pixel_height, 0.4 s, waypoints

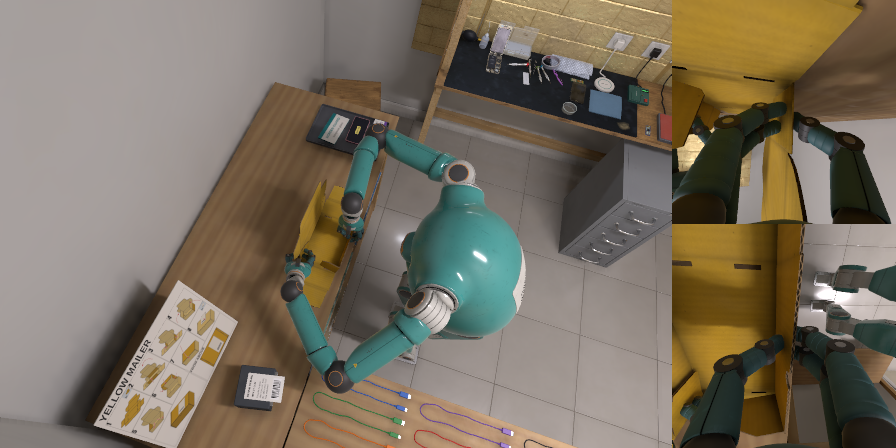R 110 1463 725, 4 100 -2, 97 -5 -25, 0, tips 0 -7 144, 12 8 146, -12 6 146. L -66 1470 657, 10 56 82, -99 0 12, 2, tips 0 12 142, 12 -5 144, -12 -10 143. Base. Camera 1510, 3 88 47, 100 -4 0

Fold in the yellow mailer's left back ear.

R349236042500500499500t500526485i500473484m500476487 L301252040500500500498t500488495i500511496m500510496 B500500500
